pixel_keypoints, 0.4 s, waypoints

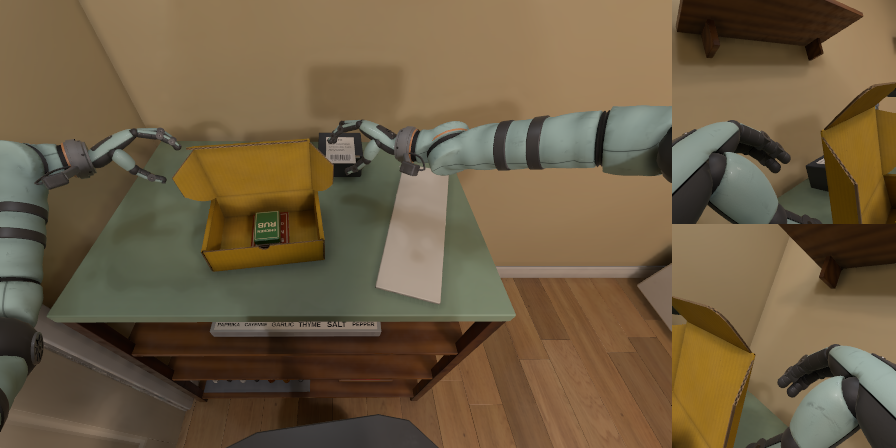R 11 -138 585, -73 40 55, -47 -88 2, 56, tips 13 5 105, 18 73 106, 3 74 105. L -323 -119 565, 74 34 58, -34 93 -10, 56, tips 13 -5 105, 18 -74 106, 3 -74 105. Base. Camera 542, 1 -65 -76

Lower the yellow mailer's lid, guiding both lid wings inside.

R545332552506411522488368522t500500500i500500500m500500500 L265359501332435501348378503t500500500i500500500m500501500 B500500500
